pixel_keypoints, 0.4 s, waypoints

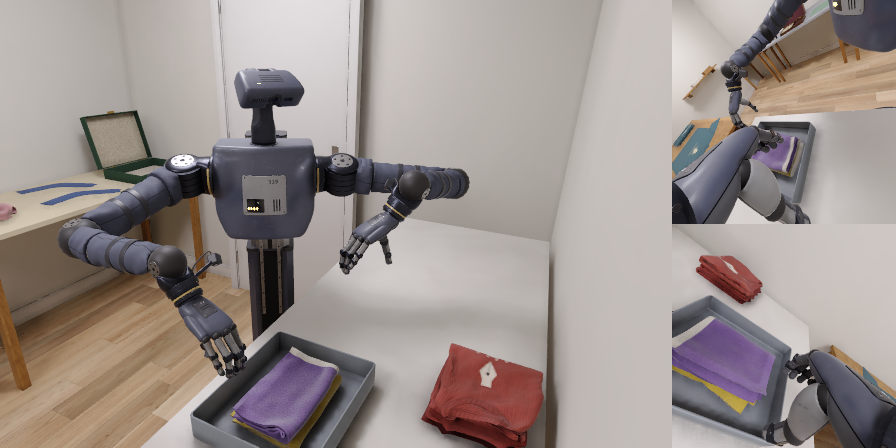R -229 273 880, 5 95 32, 84 14 -53, 75, tips 15 2 124, 21 92 125, 4 92 125, -13 93 122, -27 90 109. L 75 96 1070, -2 93 37, 96 -9 27, 96, tips 15 12 123, 21 -106 124, 4 -106 125, -13 -107 122, -28 -104 102. Base. Camera 742, 2 -93 -36

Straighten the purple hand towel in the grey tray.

R364578504356645513389672490t500487499i500511500m500513500r500512500l499513494 L544478530560538534520549523t500500500i500500500m500500500r500500500l500500500
